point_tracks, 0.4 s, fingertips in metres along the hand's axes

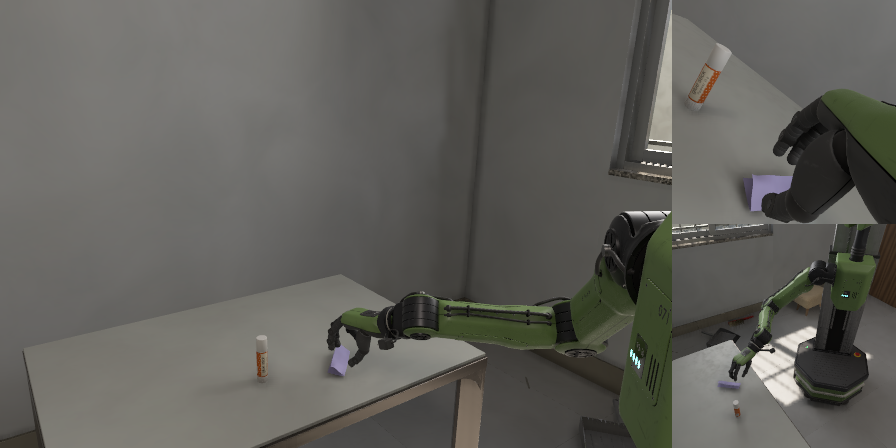R 17 271 1135, -32 80 51, -66 -57 49, 38, tips 15 20 125, 24 73 126, 6 74 125, -10 40 66. Camera 1101, 1 -96 -27
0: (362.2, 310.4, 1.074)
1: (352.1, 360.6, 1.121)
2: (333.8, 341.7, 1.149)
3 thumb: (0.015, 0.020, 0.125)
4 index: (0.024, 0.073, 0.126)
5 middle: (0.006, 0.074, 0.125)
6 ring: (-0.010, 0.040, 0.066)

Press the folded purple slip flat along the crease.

0: (362.2, 306.0, 1.127)
1: (351.8, 353.9, 1.173)
2: (337.8, 336.6, 1.204)
3 thumb: (0.015, 0.022, 0.124)
4 index: (0.024, 0.072, 0.125)
5 middle: (0.007, 0.071, 0.125)
6 ring: (-0.010, 0.040, 0.067)
